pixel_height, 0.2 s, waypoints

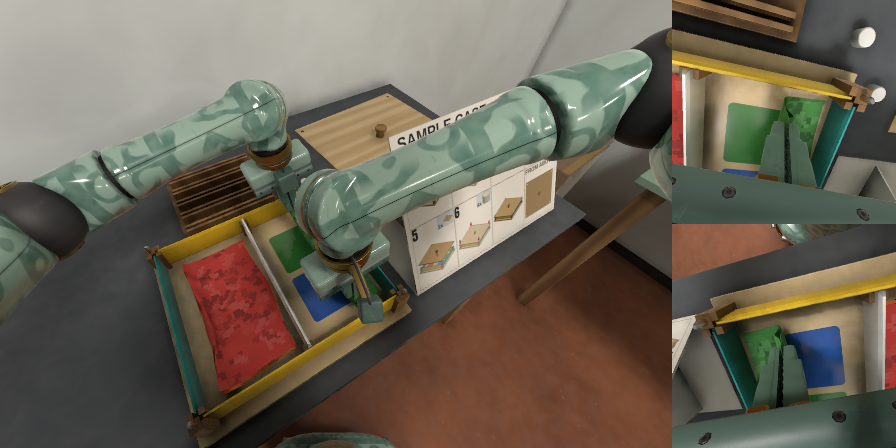R 22 428 204, 9 99 6, -85 11 -52, 2. L -92 428 389, 9 99 6, 85 -11 52, 3. Base. Head 0 52. Camera 517, 0 79 62, 100 0 0

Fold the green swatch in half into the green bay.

R343293078502500497499 L284207078502500497502
